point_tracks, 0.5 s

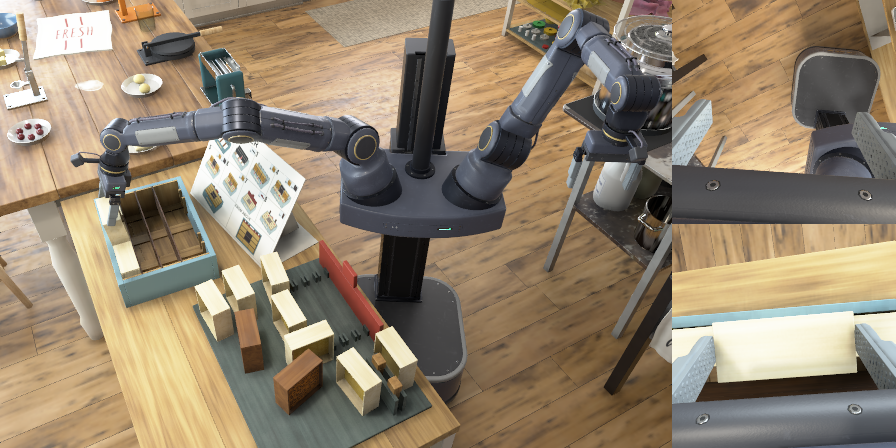R -602 -44 1631, -32 77 55, -43 -64 64, 107. L 568 -90 1340, -2 72 70, -100 -4 1, 110. Base. Camera 1314, 2 -72 -70
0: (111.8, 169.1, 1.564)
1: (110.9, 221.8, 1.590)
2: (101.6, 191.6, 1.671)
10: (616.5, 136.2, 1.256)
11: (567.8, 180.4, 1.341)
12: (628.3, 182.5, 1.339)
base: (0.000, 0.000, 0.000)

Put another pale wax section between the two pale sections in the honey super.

0: (118.5, 175.4, 1.585)
1: (114.9, 226.2, 1.611)
2: (106.3, 198.2, 1.686)
10: (616.6, 136.2, 1.256)
11: (567.9, 180.3, 1.340)
12: (628.4, 182.5, 1.339)
